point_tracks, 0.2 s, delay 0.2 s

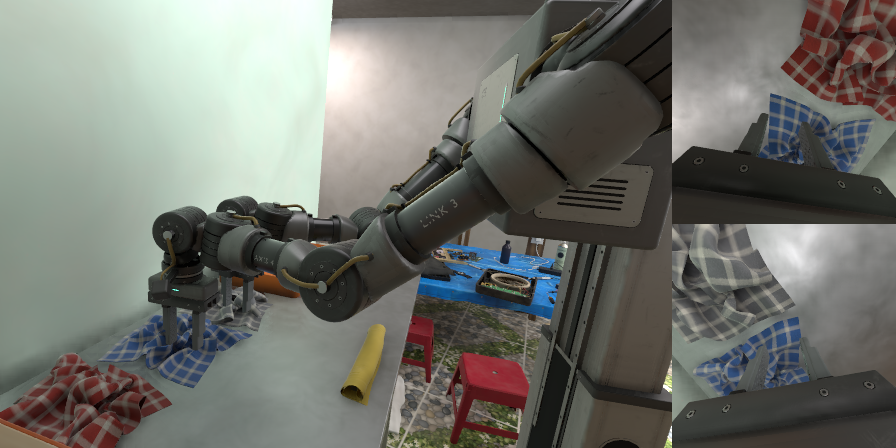R -226 180 821, -8 97 22, 92 16 -37, 44. L -278 211 661, -8 97 22, -97 -12 20, 44. Base. Camera 452, 8 -97 -21
0: (236.9, 251.7, 0.794)
1: (224.6, 298.8, 0.832)
2: (247.5, 305.4, 0.809)
10: (182.7, 276.6, 0.635)
11: (168.3, 334.9, 0.667)
12: (199.1, 341.4, 0.655)
base: (0.000, 0.000, 0.000)

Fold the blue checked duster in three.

0: (236.7, 255.5, 0.796)
1: (224.4, 302.3, 0.834)
2: (247.2, 309.0, 0.811)
10: (183.0, 280.8, 0.638)
11: (168.6, 338.7, 0.670)
12: (199.5, 345.1, 0.658)
